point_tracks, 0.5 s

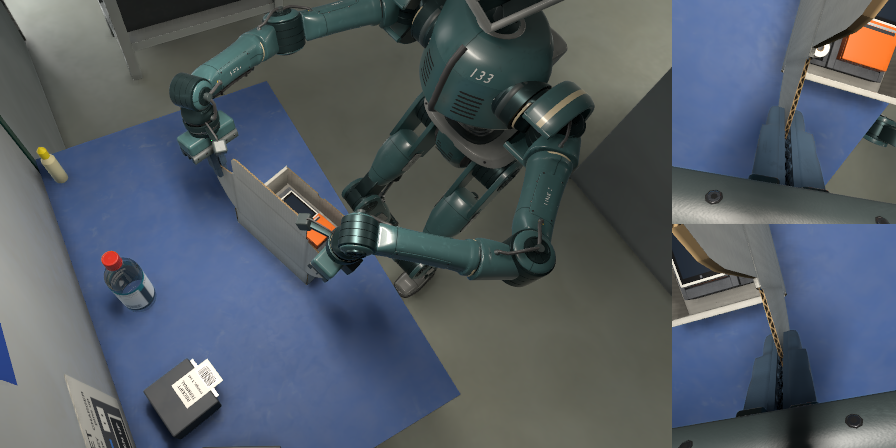R -252 -119 1091, 8 60 80, -70 60 -38, 2. L -23 78 1012, -29 29 91, 63 -66 40, 2. Base. Camera 1136, 9 -46 -89
0: (203.8, 127.0, 0.995)
1: (223.6, 165.5, 1.095)
2: (215.6, 171.1, 1.086)
10: (341.3, 247.0, 0.903)
11: (327.2, 257.5, 1.017)
12: (320.2, 265.0, 1.008)
base: (0.000, 0.000, 0.000)

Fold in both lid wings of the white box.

0: (216.5, 121.9, 1.004)
1: (231.3, 164.1, 1.099)
2: (222.4, 166.8, 1.093)
10: (348.0, 234.7, 0.915)
11: (329.3, 250.1, 1.025)
12: (326.1, 258.8, 1.015)
